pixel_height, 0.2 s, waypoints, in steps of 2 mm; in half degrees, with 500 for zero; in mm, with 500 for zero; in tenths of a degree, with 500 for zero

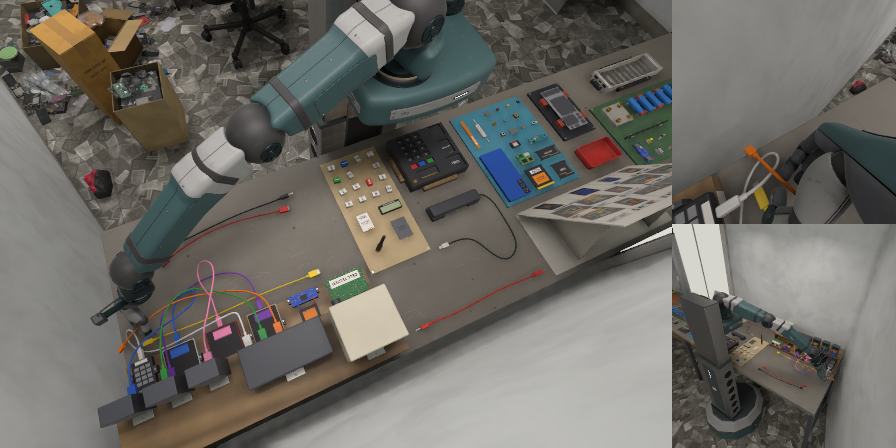R -432 862 73, 15 76 -64, -75 51 42, 5, tips 17 29 106, 19 55 108, 6 43 74. Base. Camera 1690, 3 93 38, 100 -3 0

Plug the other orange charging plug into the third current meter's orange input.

R141329414500500500498t501503499i501499498m500500500 B500500500
